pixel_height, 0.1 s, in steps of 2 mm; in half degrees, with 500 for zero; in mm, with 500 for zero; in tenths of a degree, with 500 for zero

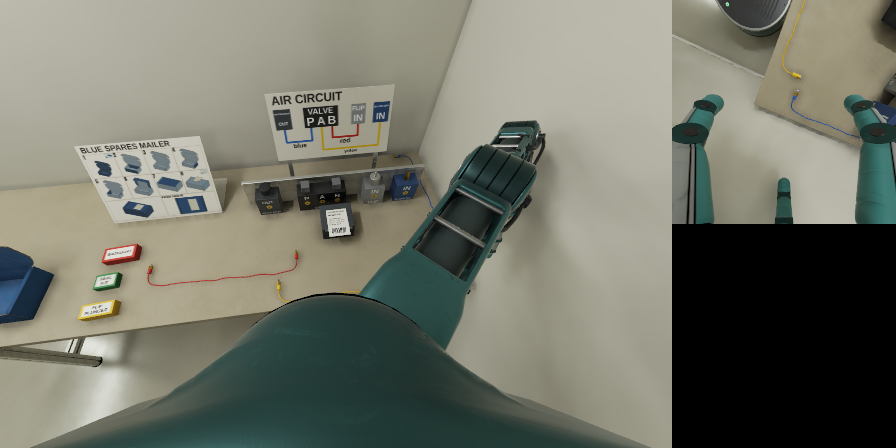R 380 589 368, 0 100 0, -3 0 100, 148, tips 0 -84 153, 73 42 153, -73 42 153. Base. Camera 1672, 0 85 53, 100 0 0

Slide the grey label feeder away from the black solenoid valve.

R465219534504486502500
